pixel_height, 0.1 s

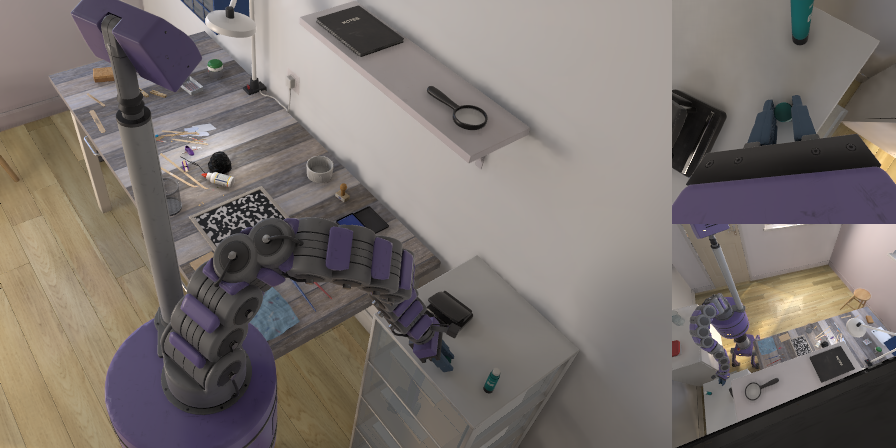R 366 1385 839, 60 79 -13, -19 -1 -98, 24. Base. Camera 1538, 5 73 68, 100 -6 0

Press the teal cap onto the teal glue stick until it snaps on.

R446360154500500500476
